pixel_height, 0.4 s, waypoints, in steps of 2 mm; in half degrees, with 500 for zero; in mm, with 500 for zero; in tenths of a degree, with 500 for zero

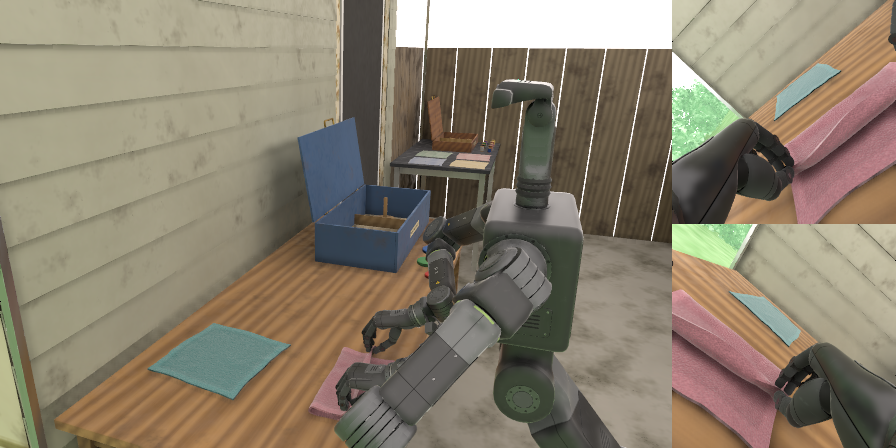R 106 747 1212, -37 93 7, -91 -38 18, 2, tips 16 42 121, 21 60 125, 4 59 124, -13 56 122, -27 57 109. L 40 747 994, -35 93 15, 85 38 -36, 0, tips 16 -43 122, 21 -56 125, 4 -55 125, -13 -51 121, -28 -54 110. Base. Camera 1572, 0 31 95, 100 -1 0

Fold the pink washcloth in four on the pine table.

R377350409500500500498t500502500i500497499m500498499r500500500l500500500 L355403410500500499501t500495498i499505498m500502499r500500500l500499500 B500500500
